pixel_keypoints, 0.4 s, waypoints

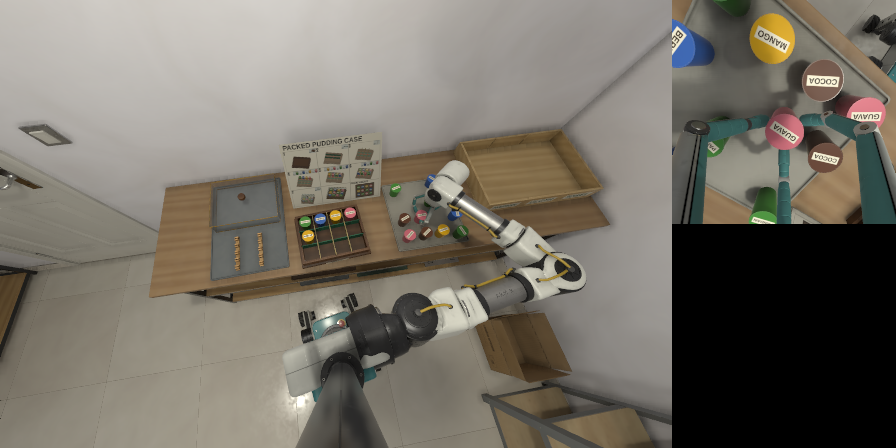R 374 -39 1011, 0 39 92, -96 25 -10, 43, tips 0 -28 199, 25 15 199, -24 14 199. Base. Camera 981, -1 -40 -92

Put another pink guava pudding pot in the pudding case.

R597455444592475450580480451t500507499i491495498m508495498
